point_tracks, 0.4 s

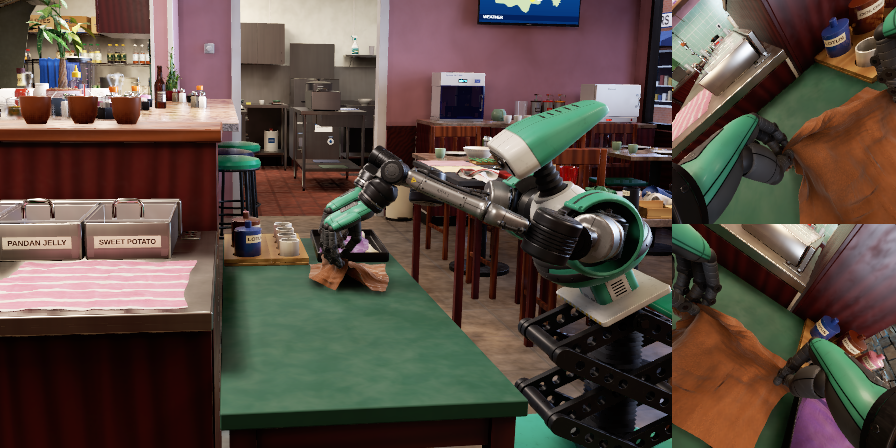R 12 47 1803, -2 100 6, -99 -1 -13, 0, tips 11 54 121, 21 43 123, 3 64 125, -12 49 121, -27 50 109. L 7 76 1624, -5 97 24, 100 5 1, 0, tips 22 -46 118, 21 -63 123, 6 -42 123, -13 -47 121, -28 -49 109. Base. Camera 432, 2 -98 -18
0: (340.9, 191.5, 1.795)
1: (344.3, 243.0, 1.804)
2: (335.8, 242.9, 1.801)
3: (0.011, 0.054, 0.121)
4: (0.021, 0.043, 0.123)
5: (0.003, 0.064, 0.125)
6: (-0.012, 0.049, 0.121)
7: (-0.027, 0.050, 0.109)
10: (341.4, 203.5, 1.595)
11: (343.1, 259.4, 1.624)
12: (333.6, 258.9, 1.624)
13: (0.022, -0.046, 0.118)
14: (0.021, -0.063, 0.123)
15: (0.006, -0.042, 0.123)
16: (-0.013, -0.047, 0.121)
17: (-0.028, -0.049, 0.109)
base: (0.000, 0.000, 0.000)

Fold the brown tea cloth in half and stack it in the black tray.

0: (340.7, 188.3, 1.794)
1: (344.0, 239.9, 1.802)
2: (335.6, 239.9, 1.800)
3: (0.019, 0.080, 0.105)
4: (0.018, 0.027, 0.114)
5: (0.004, 0.054, 0.121)
7: (-0.028, 0.050, 0.109)
10: (342.3, 198.3, 1.593)
11: (344.0, 254.4, 1.622)
12: (334.5, 253.9, 1.622)
13: (0.019, -0.058, 0.112)
14: (0.021, -0.056, 0.121)
15: (0.005, -0.037, 0.120)
17: (-0.027, -0.049, 0.109)
